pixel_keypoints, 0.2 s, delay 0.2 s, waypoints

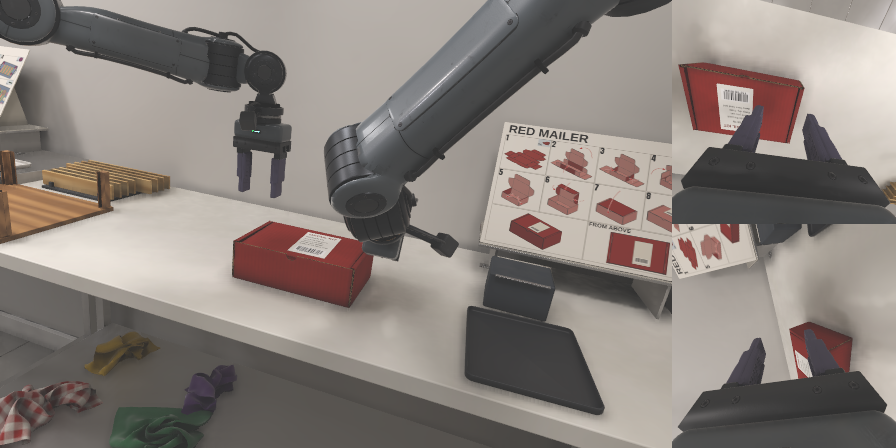R 97 17 727, 24 17 96, -24 96 -11, 56. L -145 -70 841, -11 95 31, -94 -19 28, 57. Base. Camera 398, 11 -95 -31

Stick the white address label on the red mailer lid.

R548495501563481500552547501 L415339502394429500430439501 B500500500
